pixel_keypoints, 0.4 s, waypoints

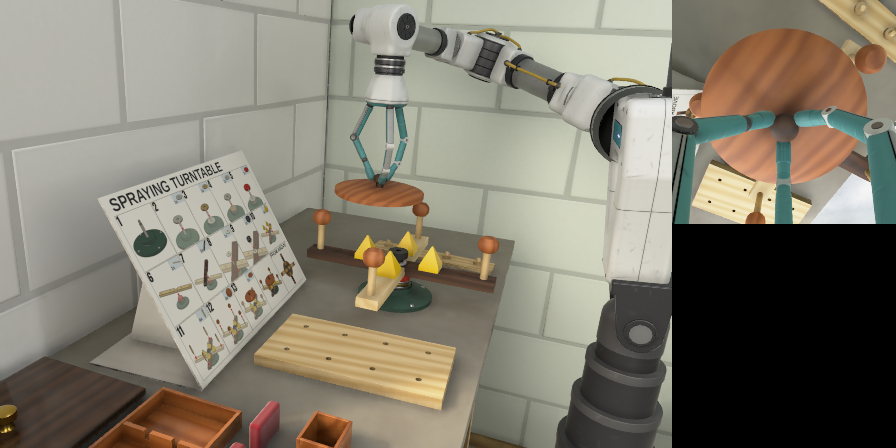R 90 -97 1119, -6 95 31, 92 17 -34, 22, tips 0 -16 198, 14 9 198, -17 9 199. Base. Camera 1270, 5 -95 -30

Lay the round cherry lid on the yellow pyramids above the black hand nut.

R572360433559452432572455436t500513496i484489493m520490492 B500500500
